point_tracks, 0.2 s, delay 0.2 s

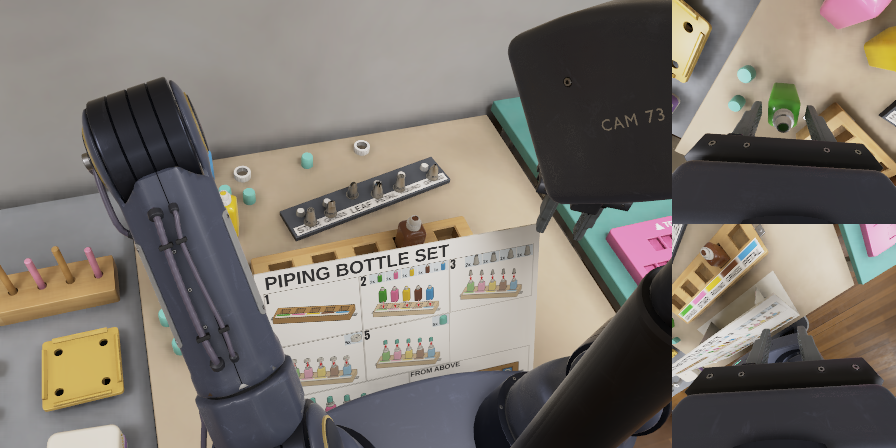R 300 2 827, -6 63 78, 97 21 -10, 38. L -219 97 1033, -5 63 78, 60 -60 53, 63. Base. Camera 951, 5 -63 -78
0: (594.4, 161.3, 0.734)
1: (538.3, 220.0, 0.830)
2: (582.1, 229.4, 0.824)
10: (194.3, 237.2, 0.940)
11: (220.6, 265.5, 1.055)
12: (185.2, 297.7, 1.011)
base: (0.000, 0.000, 0.000)

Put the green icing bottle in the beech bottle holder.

0: (594.6, 161.6, 0.733)
1: (538.5, 220.2, 0.830)
2: (582.3, 229.5, 0.824)
10: (195.4, 240.4, 0.946)
11: (213.1, 275.6, 1.050)
12: (195.0, 292.2, 1.028)
